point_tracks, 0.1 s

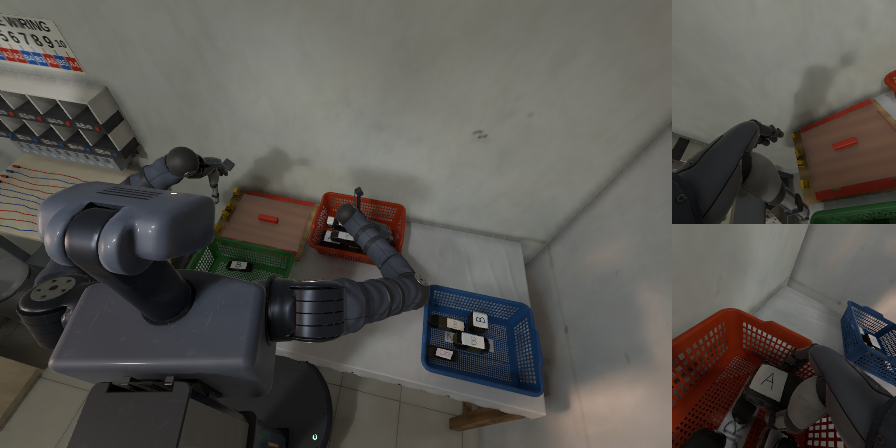R 150 49 1165, 4 37 93, 98 18 -11, 60, tips 15 7 124, 23 83 125, 6 82 126, -10 43 56, -22 41 51. L -365 -120 993, -2 60 80, 1 80 -60, 96, tips 15 12 123, 21 -106 124, 4 -106 125, -13 -107 122, -28 -104 102. Base. Camera 1780, 2 -60 -80
0: (378.4, 224.2, 1.054)
1: (364.8, 234.3, 1.170)
2: (386.3, 238.2, 1.161)
3: (0.015, 0.007, 0.124)
4: (0.023, 0.083, 0.125)
5: (0.006, 0.082, 0.126)
6: (-0.010, 0.043, 0.056)
7: (-0.022, 0.041, 0.051)
10: (207.4, 155.7, 0.896)
11: (215.1, 198.9, 0.958)
12: (222.8, 171.9, 1.027)
13: (0.015, 0.012, 0.123)
14: (0.021, -0.106, 0.124)
15: (0.004, -0.106, 0.125)
16: (-0.013, -0.107, 0.122)
17: (-0.028, -0.104, 0.102)
base: (0.000, 0.000, 0.000)

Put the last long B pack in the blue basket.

0: (378.8, 221.7, 1.043)
1: (364.2, 232.0, 1.159)
2: (387.6, 236.3, 1.149)
3: (0.015, 0.006, 0.124)
4: (0.023, 0.087, 0.125)
5: (0.006, 0.087, 0.125)
6: (-0.010, 0.041, 0.062)
7: (-0.021, 0.040, 0.055)
